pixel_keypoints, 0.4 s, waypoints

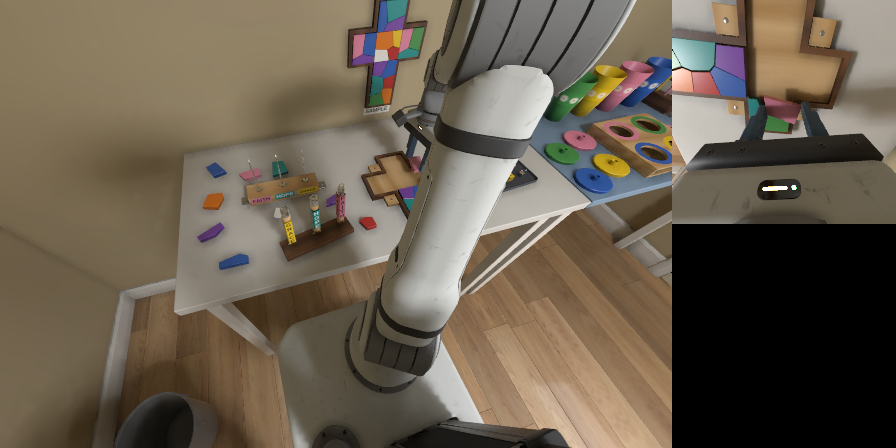R 216 -172 703, -1 57 82, -46 -73 50, 49. Camera 527, 0 -57 -82

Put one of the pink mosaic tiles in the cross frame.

R594351498590420504572400494
